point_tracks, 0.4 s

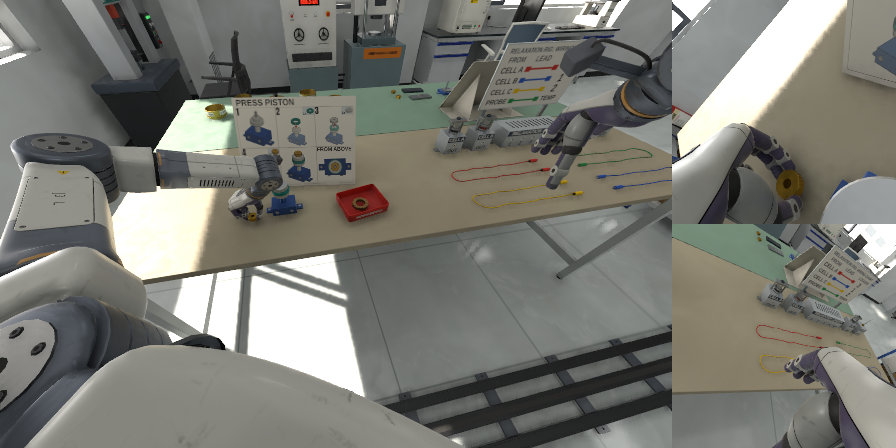R 384 -111 409, 0 66 75, 37 -70 61, 96, tips 15 -12 123, 21 106 124, 4 106 125, -13 107 122, -28 104 102. L -274 -27 734, 0 66 75, 98 16 -14, 24, tips 15 -27 124, 24 -66 125, 7 -66 125, -10 -40 61, -21 -39 56. Head 22 49. Camera 1372, 0 -66 -75
0: (605.5, 89.3, 0.318)
1: (552.7, 180.7, 0.373)
2: (539.8, 146.6, 0.444)
3: (0.015, -0.012, 0.123)
4: (0.021, 0.106, 0.124)
5: (0.004, 0.106, 0.125)
6: (-0.013, 0.107, 0.122)
7: (-0.028, 0.104, 0.102)
10: (239.7, 186.3, 0.643)
11: (257.7, 215.9, 0.731)
12: (245.4, 213.8, 0.737)
13: (0.015, -0.027, 0.124)
14: (0.024, -0.066, 0.125)
15: (0.007, -0.066, 0.125)
16: (-0.010, -0.040, 0.061)
17: (-0.021, -0.039, 0.056)
head: (0.383, 0.852)

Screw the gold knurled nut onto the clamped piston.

0: (605.4, 89.3, 0.318)
1: (552.7, 180.7, 0.373)
2: (539.8, 146.6, 0.444)
10: (238.9, 184.6, 0.638)
11: (255.0, 214.3, 0.726)
12: (246.8, 212.9, 0.730)
13: (0.016, -0.039, 0.122)
14: (0.023, -0.060, 0.124)
15: (0.006, -0.059, 0.123)
16: (-0.010, -0.041, 0.058)
17: (-0.021, -0.040, 0.053)
